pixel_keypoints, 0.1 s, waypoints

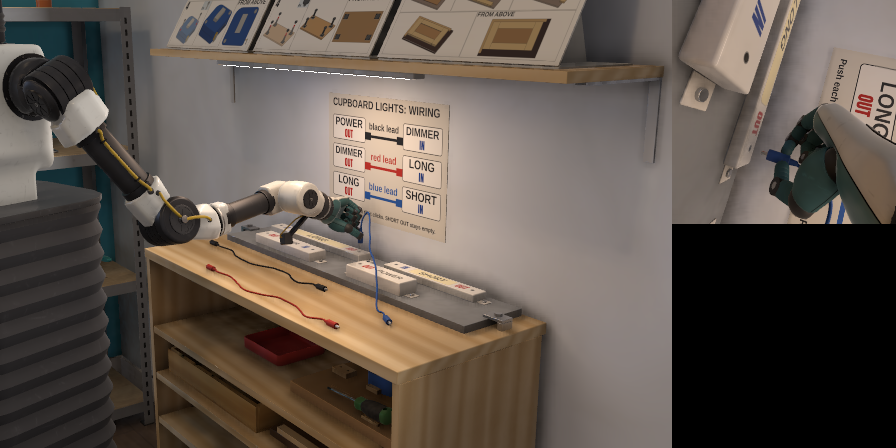R 68 28 1979, 84 50 19, -8 -23 97, 1, tips 18 34 106, 18 56 108, 6 45 63, -10 43 56, -22 42 51. Base. Camera 568, 0 -97 -24

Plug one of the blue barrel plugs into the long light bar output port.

R482488501527523502526520499t501508496i502492496m500500500r500500500l500500501 B500500500
